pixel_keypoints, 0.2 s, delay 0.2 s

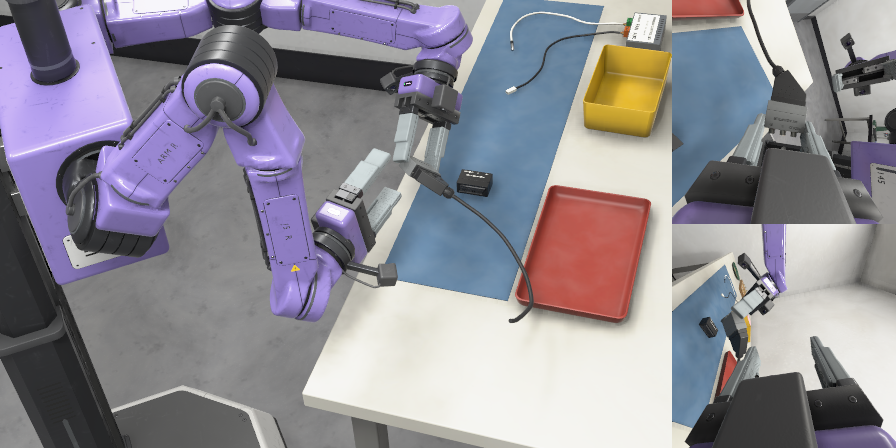R 67 -64 1486, 55 -72 43, -22 -62 -76, 72. L 124 -97 1630, -21 96 -18, -77 -28 -58, 51. Camera 1168, -10 -73 -68

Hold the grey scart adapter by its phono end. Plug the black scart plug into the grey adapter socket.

R500525500552462500540398500 L597316498570426519605434507
